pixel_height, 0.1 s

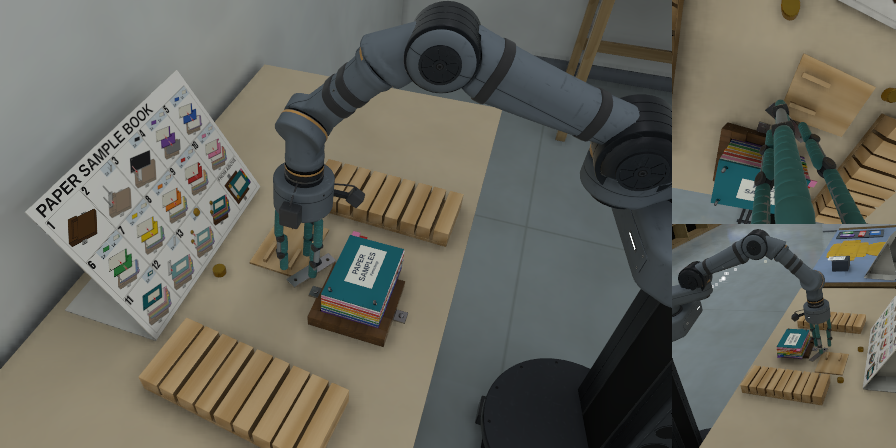R -68 788 675, -7 100 -6, -67 0 74, 48. Base. Camera 832, 0 72 70, 100 0 0

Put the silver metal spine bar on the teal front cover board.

R299262039501500499500 B500500500
